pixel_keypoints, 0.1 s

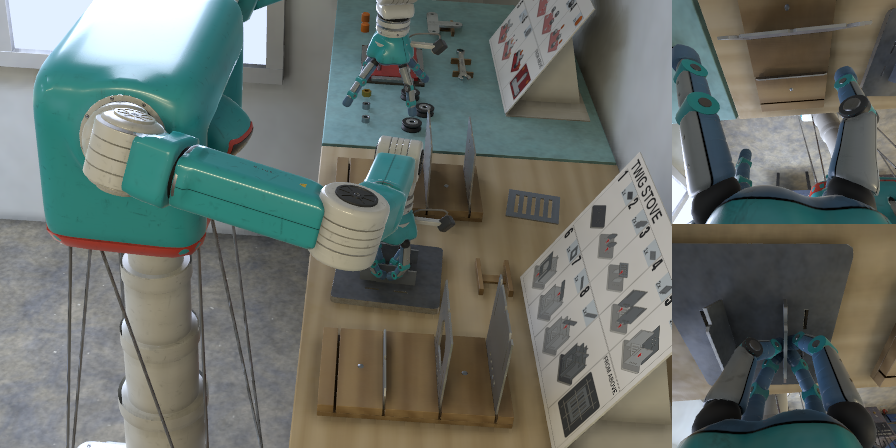R 86 79 1687, -6 85 53, -79 29 -55, 1, tips 0 -6 122, 9 0 122, 0 9 122, -6 0 122. L 94 -239 1868, -6 83 55, 61 47 -64, 126, tips 0 72 123, 94 0 110, 0 -72 124, -94 0 110. Base. Camera 1021, 5 -83 -55

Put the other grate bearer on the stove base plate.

R556479500554567500546572501t500511492i488500494m500488493r515500489 L555217500574329501526286499t500492500i502500498m500507499r498500498 B500500500
